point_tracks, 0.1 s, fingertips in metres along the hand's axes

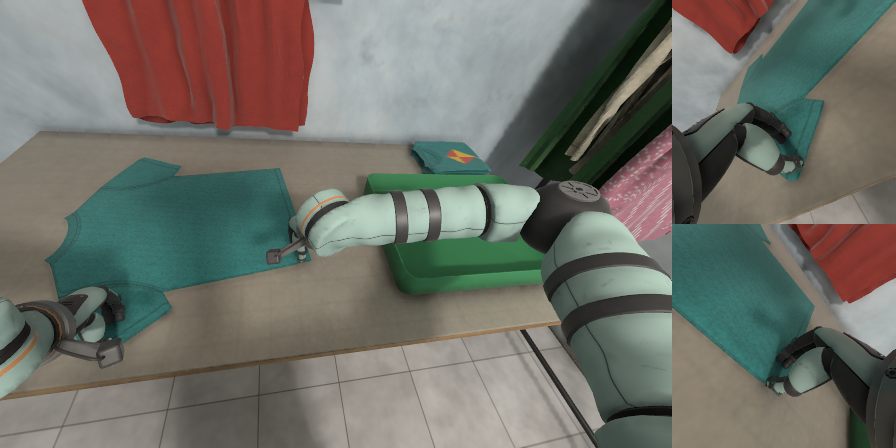R -76 54 539, -14 69 71, -33 -71 63, 23, tips 13 22 105, 18 57 106, 4 57 105. L -327 155 392, -13 70 70, 32 70 -63, 29, tips 12 -18 105, 18 -60 105, 4 -59 105. Base. Head -21 24. Camera 1160, 13 -70 -70
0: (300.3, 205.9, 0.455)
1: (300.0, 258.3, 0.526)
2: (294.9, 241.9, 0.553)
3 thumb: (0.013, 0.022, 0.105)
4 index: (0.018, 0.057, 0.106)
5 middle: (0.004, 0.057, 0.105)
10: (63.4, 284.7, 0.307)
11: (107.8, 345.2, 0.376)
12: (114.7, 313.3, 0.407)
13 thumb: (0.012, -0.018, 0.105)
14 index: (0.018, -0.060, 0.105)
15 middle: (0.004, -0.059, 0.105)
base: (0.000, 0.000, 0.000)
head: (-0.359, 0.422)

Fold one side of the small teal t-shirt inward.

0: (299.9, 206.0, 0.460)
1: (299.4, 256.7, 0.533)
2: (295.3, 243.6, 0.555)
3 thumb: (0.013, 0.027, 0.105)
4 index: (0.018, 0.051, 0.106)
5 middle: (0.004, 0.053, 0.105)
10: (65.7, 283.1, 0.311)
11: (110.4, 337.3, 0.386)
12: (114.8, 316.7, 0.406)
13 thumb: (0.013, -0.022, 0.104)
14 index: (0.018, -0.057, 0.105)
15 middle: (0.004, -0.054, 0.105)
